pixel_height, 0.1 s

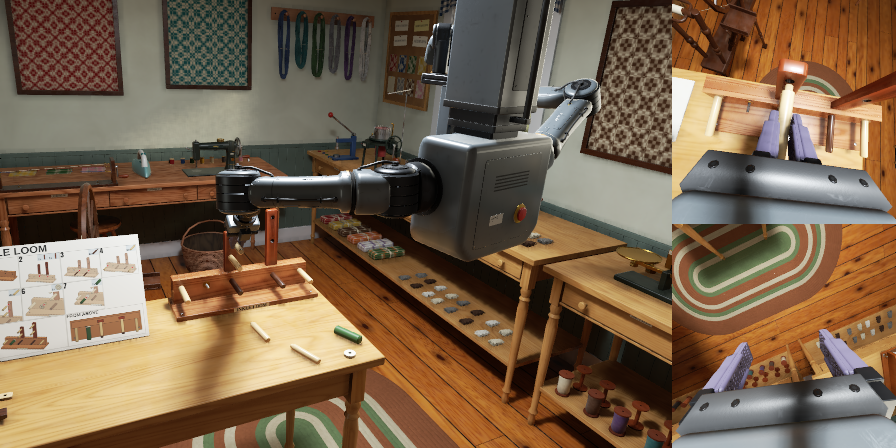R 515 406 1840, -13 99 7, -25 -10 96, 94. L -278 610 1530, -26 82 52, 89 0 45, 17. Base. Camera 836, 2 33 95, 100 -6 0

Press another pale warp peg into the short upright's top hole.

L236242226500500500483 B500500500
